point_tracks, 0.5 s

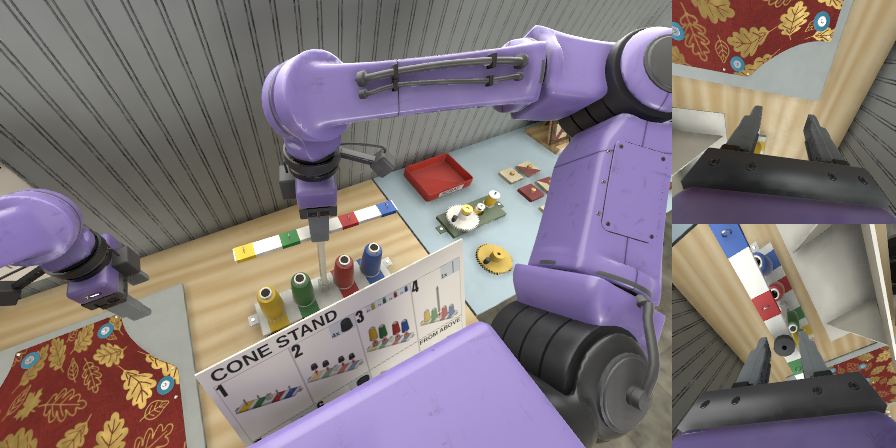R -29 -3 446, 0 59 81, 12 80 -58, 40. L -349 125 483, 0 59 81, -42 -73 54, 59. Base. Head -25 54. Camera 636, 0 -59 -81
0: (312.9, 165.5, 0.349)
1: (315.8, 207.2, 0.464)
2: (319.1, 236.7, 0.429)
10: (87.7, 261.4, 0.386)
11: (136.5, 275.1, 0.504)
12: (138.0, 314.4, 0.462)
base: (0.000, 0.000, 0.000)
head: (-0.436, 0.942)

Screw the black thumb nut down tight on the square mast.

0: (312.7, 165.9, 0.349)
1: (300.1, 217.2, 0.451)
2: (334.9, 225.9, 0.441)
10: (87.7, 261.5, 0.386)
11: (136.4, 275.2, 0.504)
12: (137.9, 314.5, 0.462)
